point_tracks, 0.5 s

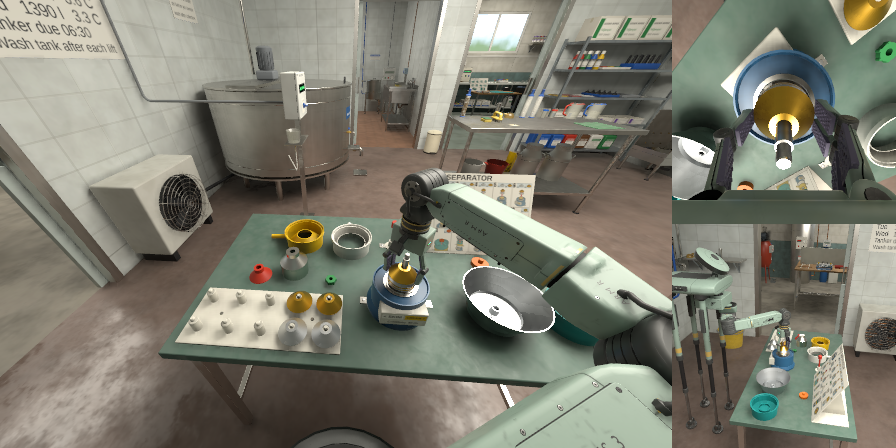R 181 125 599, 0 81 58, -72 -40 56, 74. Base. Camera 587, 0 -81 -58
0: (411.3, 234.4, 0.530)
1: (418.9, 279.1, 0.573)
2: (387.6, 260.8, 0.626)
base: (0.000, 0.000, 0.000)

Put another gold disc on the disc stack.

0: (410.6, 237.6, 0.535)
1: (420.3, 282.9, 0.575)
2: (385.3, 262.2, 0.635)
